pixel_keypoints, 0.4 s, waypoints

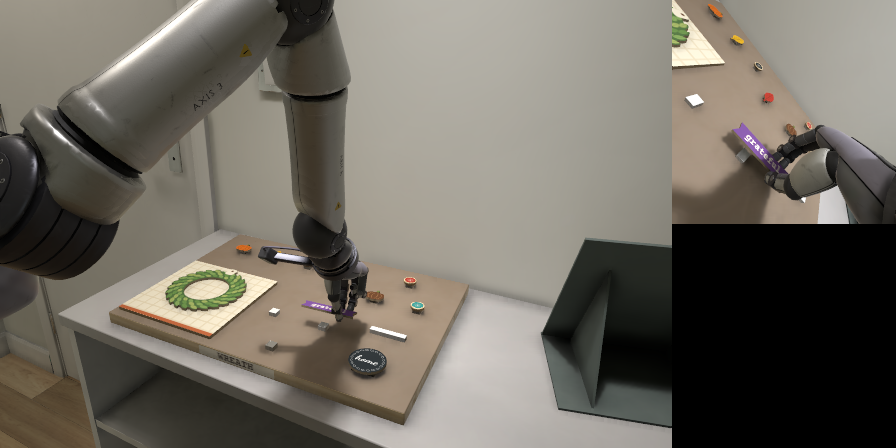R 11 136 792, 0 93 38, 44 -34 83, 12, tips 13 27 104, 20 51 105, 5 51 105, -8 34 50. Base. Camera 495, 0 -92 -38

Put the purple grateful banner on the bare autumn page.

R430518519431624524437615512t501510497i499495498m500495498r500501498 B500500500
